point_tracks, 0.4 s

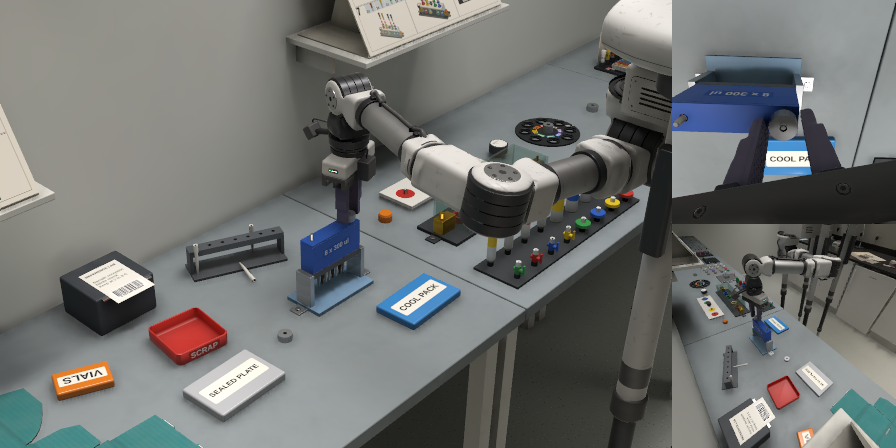R 22 -22 1786, 0 86 51, 47 -45 76, 32. Base. Camera 1038, 0 -86 -51
0: (347.8, 149.6, 1.725)
1: (340.7, 217.1, 1.767)
2: (354.2, 204.2, 1.806)
base: (0.000, 0.000, 0.000)

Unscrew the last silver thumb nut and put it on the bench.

0: (347.6, 149.7, 1.725)
1: (333.0, 211.5, 1.784)
2: (362.0, 209.9, 1.788)
